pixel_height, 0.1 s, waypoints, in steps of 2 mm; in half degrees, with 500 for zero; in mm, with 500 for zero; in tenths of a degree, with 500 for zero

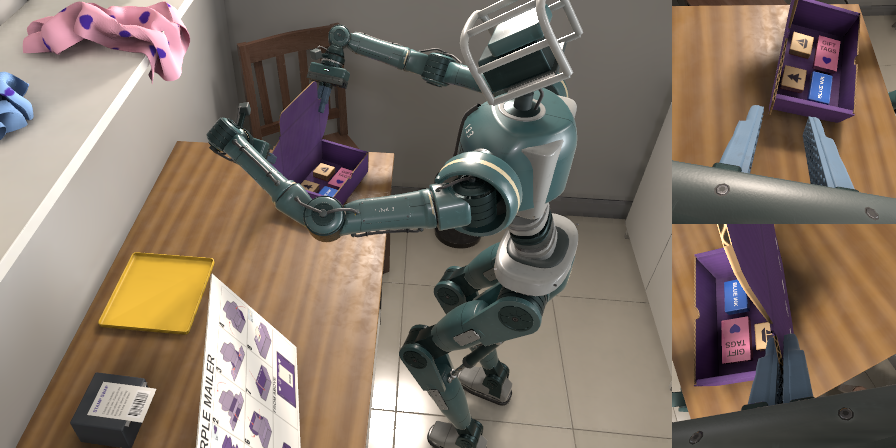R -69 1005 1583, -29 74 -61, -90 0 43, 2. L -202 963 1297, 31 74 60, 89 0 -45, 37. Base. Camera 2009, -1 68 73, 100 2 0

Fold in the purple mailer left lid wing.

R319107503500500500498 L268159511500500500488 B500500500
